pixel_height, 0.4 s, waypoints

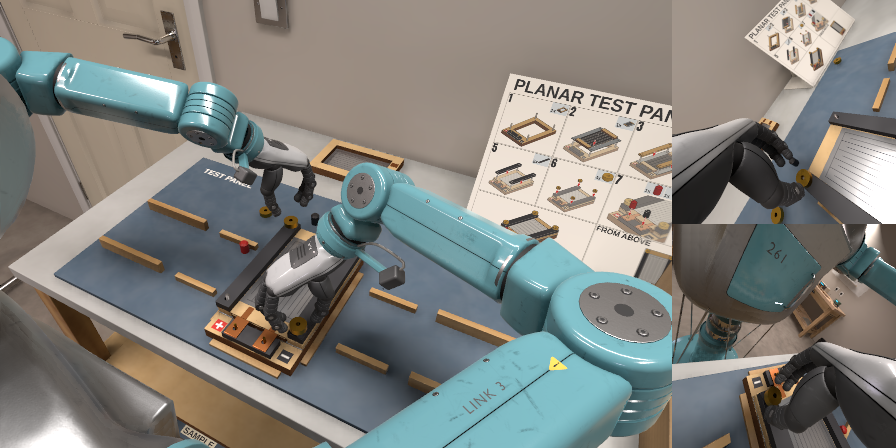R -51 536 400, 0 100 0, -99 -1 -14, 32, tips 15 23 124, 24 70 126, 6 71 126. L -79 509 619, 0 100 0, -78 0 -63, 34, tips 15 -22 125, 24 -71 125, 7 -71 125. Base. Camera 614, 0 67 74, 100 0 0

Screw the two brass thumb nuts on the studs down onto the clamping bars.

R298321068500485500501t500500500i500500500m500500500 L288202105500500500499t501500500i500501500m500500500 B500500500
